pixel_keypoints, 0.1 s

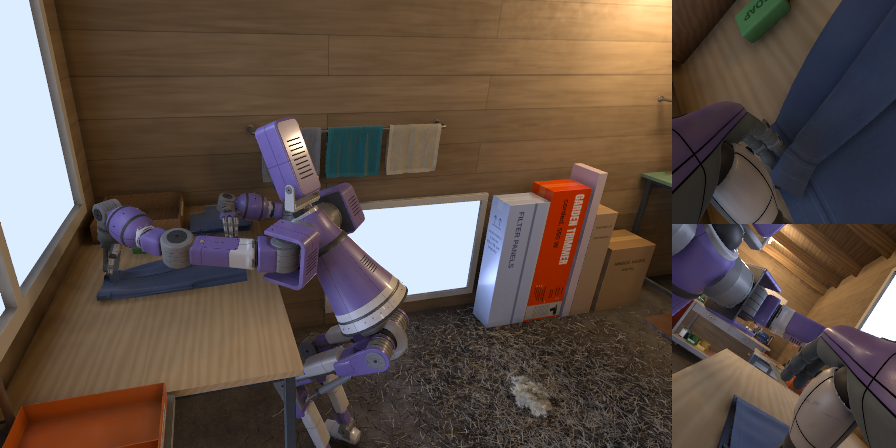R -388 58 1739, 17 93 -32, 21 -35 -91, 75, tips 15 2 124, 21 91 125, 4 92 125, -12 92 121. L -755 157 1535, -7 100 -5, 33 -2 -94, 75, tips 15 -2 124, 21 -92 126, 4 -92 125, -12 -92 122. Base. Camera 837, 2 -92 -40

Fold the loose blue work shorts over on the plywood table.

R394475494397524503397514496t500500500i499500500m500500501r500500500 L280512496275568498280562504t500501501i500500500m500500500r500500500 B500500500
